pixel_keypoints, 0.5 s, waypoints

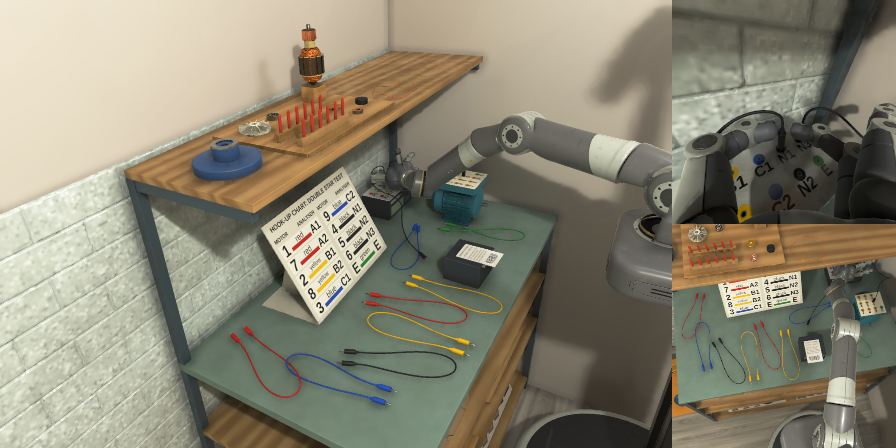R 180 -196 1908, -36 -25 90, 91 -29 29, 15, tips 0 -20 158, 30 118 163, 0 18 160, -30 124 157. Base. Camera 910, -6 -87 -49

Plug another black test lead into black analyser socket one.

R563427500545420501550418499t500503500i500506494m500497500r500500500 B500500500
